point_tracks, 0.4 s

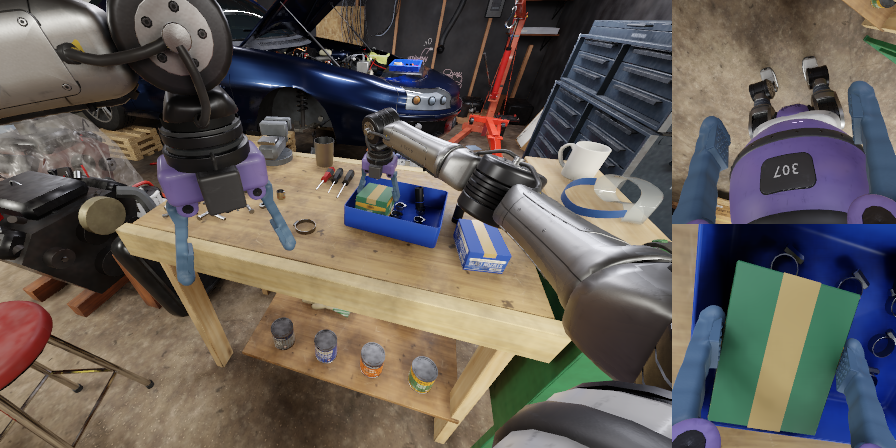R 124 -93 801, 8 67 74, 92 24 -32, 93. L -113 34 317, 0 79 61, 88 -29 37, 100. Camera 490, 0 -79 -61
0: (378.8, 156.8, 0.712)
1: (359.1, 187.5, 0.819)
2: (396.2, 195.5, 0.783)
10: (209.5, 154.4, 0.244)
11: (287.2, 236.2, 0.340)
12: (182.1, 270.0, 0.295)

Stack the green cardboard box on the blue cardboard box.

0: (379.3, 151.7, 0.704)
1: (360.0, 183.6, 0.810)
2: (396.2, 191.1, 0.775)
10: (209.6, 154.3, 0.244)
11: (287.3, 236.2, 0.340)
12: (182.2, 269.9, 0.295)
